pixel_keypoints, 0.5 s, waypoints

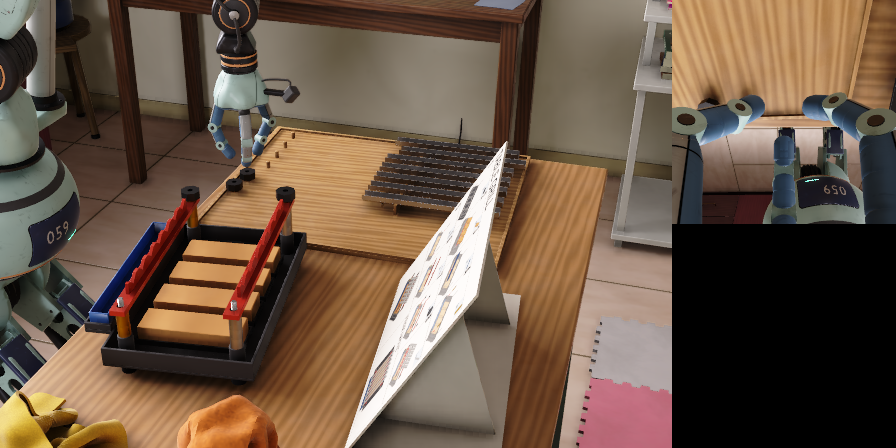R -156 -123 1647, 1 88 48, -75 32 -58, 35, tips 0 -26 146, 22 13 147, -22 13 147. Base. Camera 1585, -1 -87 -48

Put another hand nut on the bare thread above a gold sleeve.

R389306548406393547380407545t500500500i500500500m500500500
